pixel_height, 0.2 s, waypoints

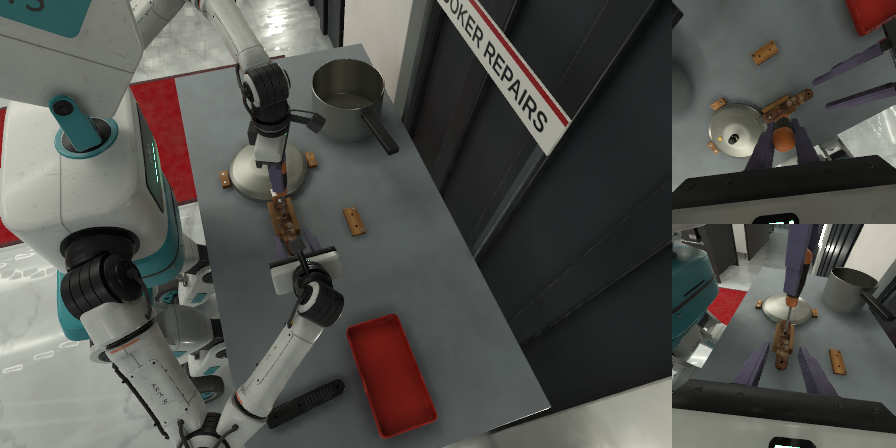R -72 843 460, -25 57 78, 95 0 31, 54. L -102 770 564, -1 100 -1, -9 -1 -100, 29. Base. Camera 971, 2 86 51, 100 -2 0

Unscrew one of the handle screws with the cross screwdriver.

R292238128 L278179202500409500490 B499500500
